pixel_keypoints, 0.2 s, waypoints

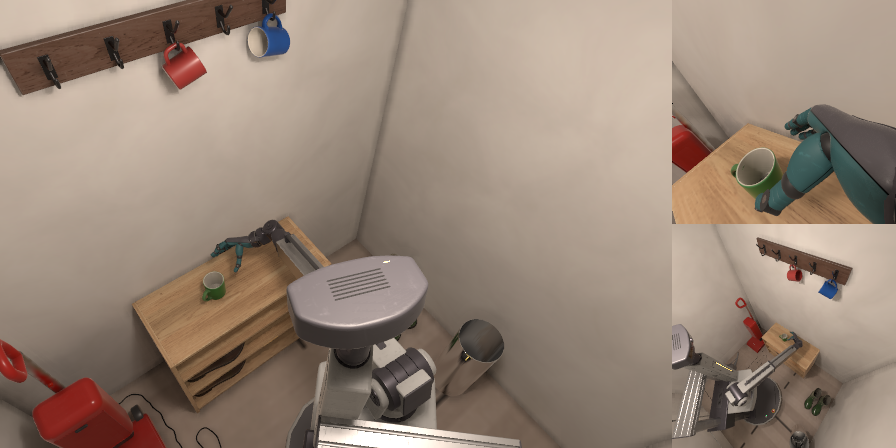R -432 145 1735, -49 87 5, -83 -48 26, 93, tips 15 -10 122, 21 103 119, 4 105 123, -13 106 119, -28 102 98. Camera 2267, 9 -60 -79

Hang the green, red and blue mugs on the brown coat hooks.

R399523503396574504373552504t500500500i500500500m500500500r500499500l500500500
